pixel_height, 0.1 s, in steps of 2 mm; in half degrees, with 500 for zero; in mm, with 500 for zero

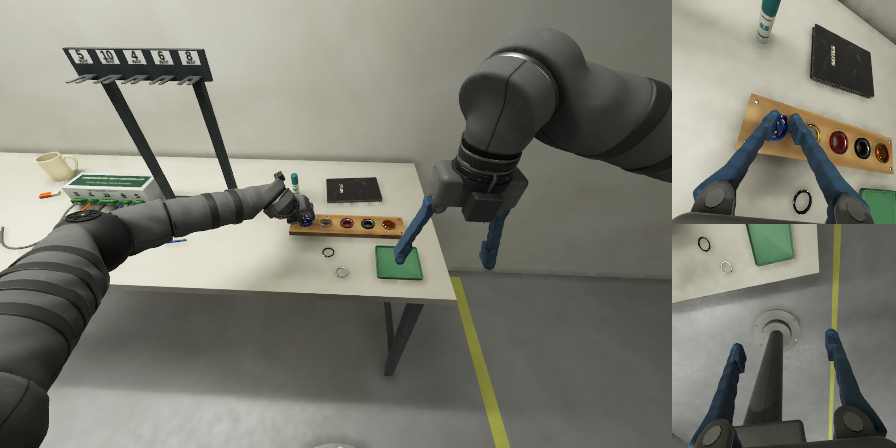R 174 331 274, 0 100 0, 100 0 -7, 124. L -96 585 657, 21 77 61, 96 -28 1, 15. Camera 1431, 0 69 73, 100 0 0

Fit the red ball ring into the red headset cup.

R442255550 L304216422500500524500
